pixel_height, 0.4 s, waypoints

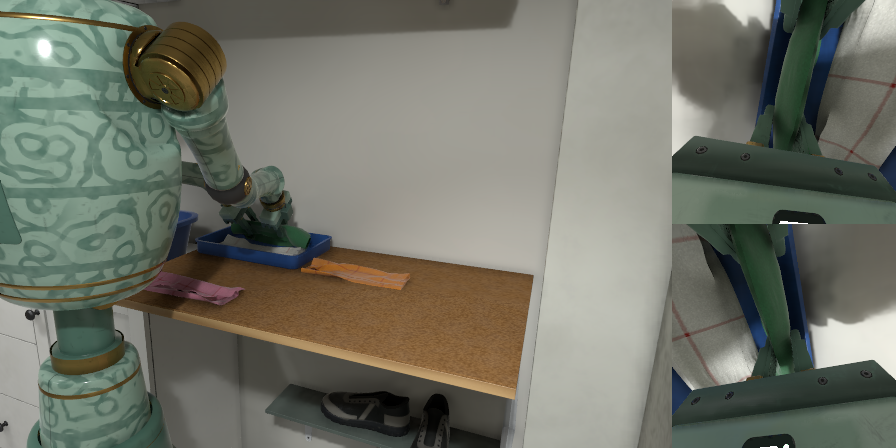R -154 384 1410, 12 79 60, 34 -60 73, 20. L -250 385 1454, 39 79 48, -34 60 -72, 28. Base. Camera 440, 0 25 97, 100 -1 0

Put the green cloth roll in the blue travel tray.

R284233039504501499498 L254229038504500498498 B500500500
